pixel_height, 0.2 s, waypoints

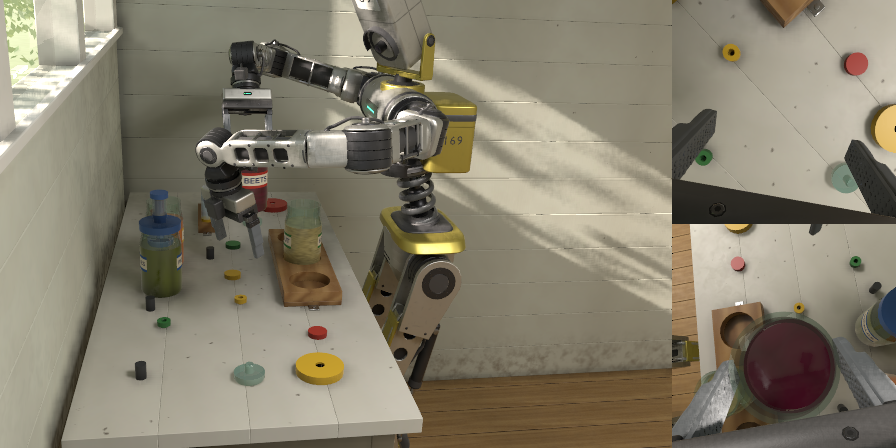R -177 412 1633, 11 87 -49, -97 0 -23, 80. L -165 550 1365, 19 97 18, 71 0 -71, 110. Base. Camera 750, 2 34 94, 100 -5 0

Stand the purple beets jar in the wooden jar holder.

R261151324500481500490 L238241200500500500500 B500500500
